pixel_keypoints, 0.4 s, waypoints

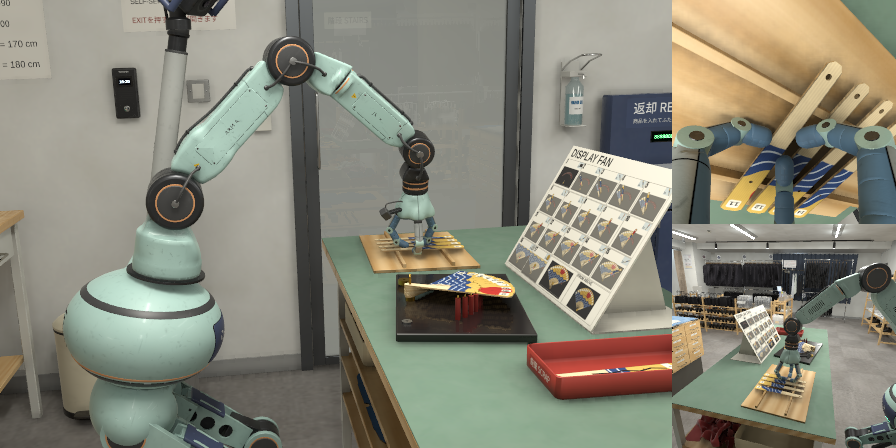R 187 61 1679, 2 92 39, -10 -38 92, 26, tips 0 -21 133, 18 11 133, -18 11 133. Base. Camera 452, -3 -97 -22

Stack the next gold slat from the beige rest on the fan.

R577467500577541505575533495t500503499i497497498m504497498 B500500500
